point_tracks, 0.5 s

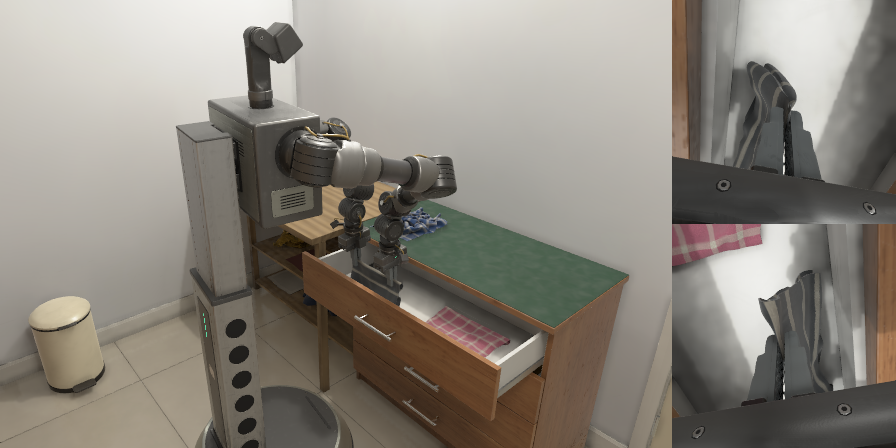R 186 192 1764, 9 88 47, -77 36 -52, 4. L 74 135 1894, 9 88 47, 78 -36 52, 4. Base. Camera 1670, -2 -91 -41
0: (389.1, 249.7, 1.708)
1: (393.3, 278.9, 1.770)
2: (388.1, 281.9, 1.757)
10: (352.9, 231.4, 1.838)
11: (358.1, 259.2, 1.901)
12: (353.0, 261.9, 1.888)
base: (0.000, 0.000, 0.000)

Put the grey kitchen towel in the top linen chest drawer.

0: (393.8, 261.2, 1.743)
1: (400.5, 287.4, 1.811)
2: (396.4, 290.4, 1.802)
10: (358.2, 242.4, 1.872)
11: (365.7, 267.4, 1.940)
12: (361.7, 270.2, 1.931)
